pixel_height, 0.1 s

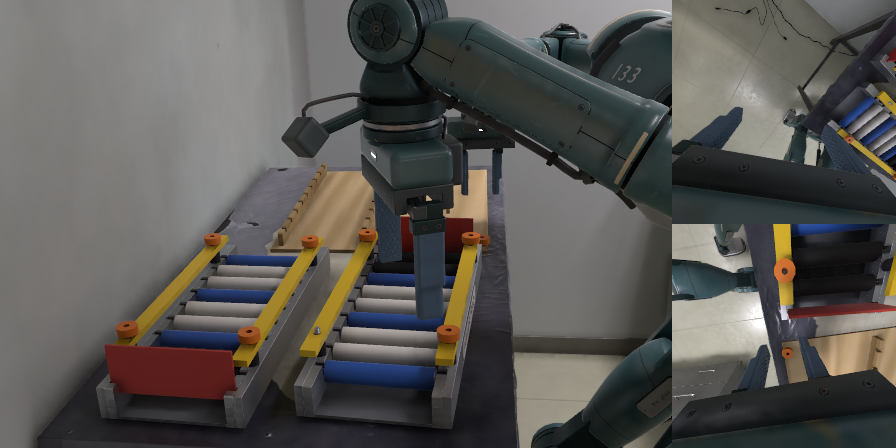R 223 440 1337, 0 100 0, -100 0 9, 41. L 44 280 630, 1 100 0, -19 0 98, 110. Base. Camera 590, -2 35 94, 100 6 0

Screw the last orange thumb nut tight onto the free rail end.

R482188130500481500500 L407272310500500500500
